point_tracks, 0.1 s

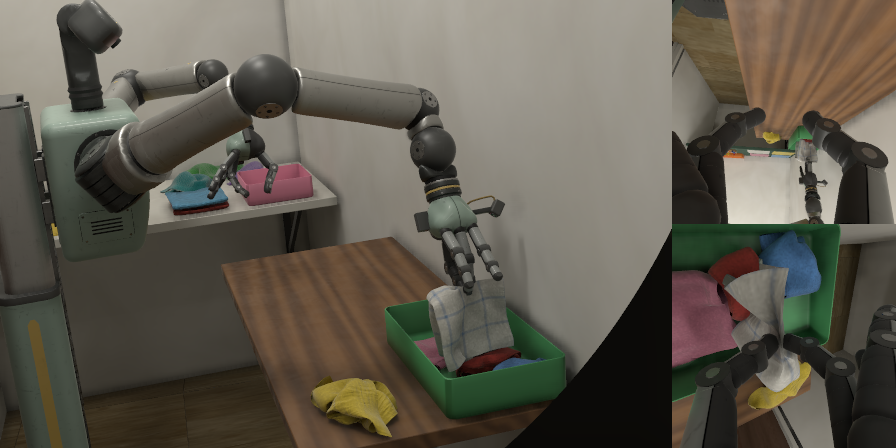R 212 100 1502, 21 96 -18, 18 -22 -96, 1, tips 0 -14 145, 23 85 142, 0 5 146, -23 78 145. L -186 -82 2136, 25 92 -30, 95 -17 26, 34, tips 0 27 145, 23 -102 129, 0 -25 147, -23 -102 129. Base. Camera 686, -9 -96 -27
0: (447.7, 213.7, 1.524)
1: (462.7, 285.1, 1.512)
2: (466.8, 283.1, 1.492)
3: (0.000, -0.014, 0.145)
4: (0.023, 0.085, 0.142)
5: (0.000, 0.005, 0.146)
6: (-0.023, 0.078, 0.145)
10: (243.6, 141.6, 2.172)
11: (266.2, 185.8, 2.143)
12: (243.5, 189.6, 2.129)
13: (0.000, 0.027, 0.145)
14: (0.023, -0.102, 0.129)
15: (0.000, -0.025, 0.147)
16: (-0.023, -0.102, 0.129)
base: (0.000, 0.000, 0.000)

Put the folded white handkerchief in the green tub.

0: (447.3, 218.2, 1.527)
1: (462.4, 289.5, 1.514)
2: (466.3, 287.6, 1.495)
3: (0.000, -0.006, 0.142)
4: (0.023, 0.088, 0.140)
5: (0.000, -0.007, 0.141)
10: (243.5, 141.6, 2.172)
11: (266.2, 185.8, 2.143)
12: (243.4, 189.6, 2.128)
13: (0.000, 0.026, 0.145)
14: (0.023, -0.103, 0.129)
16: (-0.023, -0.102, 0.130)
